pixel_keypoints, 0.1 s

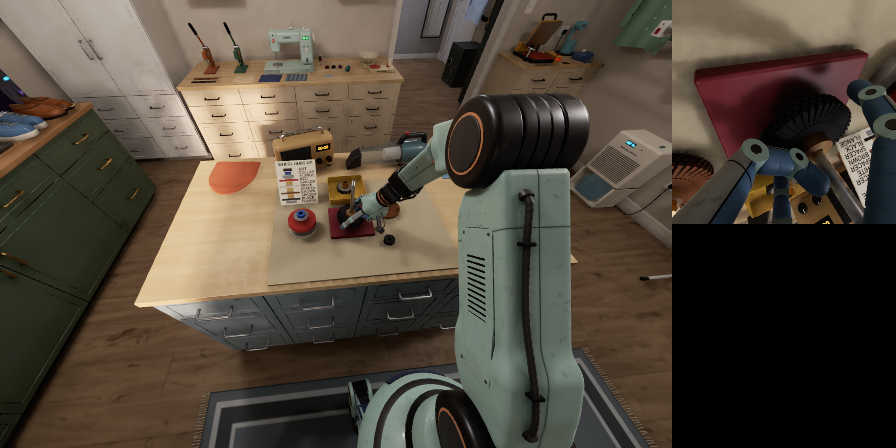R 80 -18 810, -44 39 81, -80 -59 -15, 100, tips 0 28 101, 65 33 148, -64 33 149. Base. Head -6 51. Camera 667, 0 -63 -78

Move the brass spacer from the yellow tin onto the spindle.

R540468500535506501507475499t500499498i501504499m499504499 B500500500
